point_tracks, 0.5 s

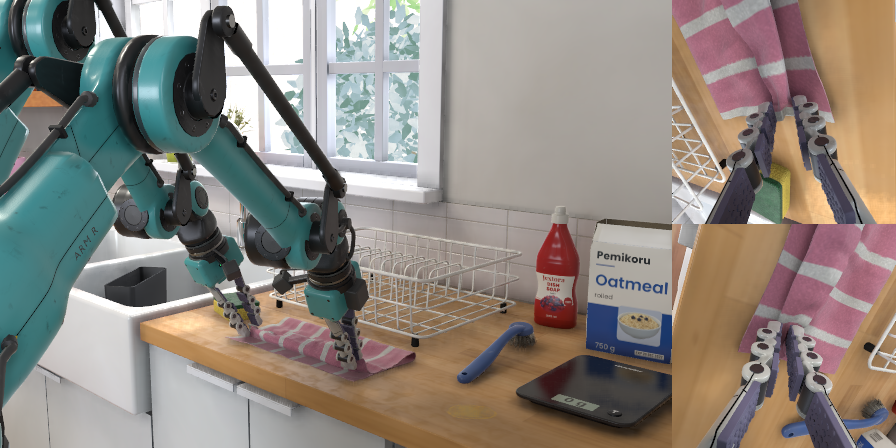R 22 201 1192, 18 80 57, 47 -58 66, 7. L -158 172 1369, 35 81 47, -65 57 -51, 18. Camera 1350, 0 -99 -17
0: (335.3, 295.6, 1.123)
1: (345.5, 359.5, 1.183)
2: (353.4, 347.4, 1.201)
10: (217.4, 266.6, 1.313)
11: (238.3, 326.7, 1.359)
12: (253.6, 312.9, 1.378)

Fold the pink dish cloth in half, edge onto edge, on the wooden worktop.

0: (333.4, 292.6, 1.119)
1: (340.3, 362.3, 1.171)
2: (355.3, 339.4, 1.205)
10: (215.8, 264.0, 1.310)
11: (234.4, 326.3, 1.353)
12: (254.4, 308.4, 1.378)
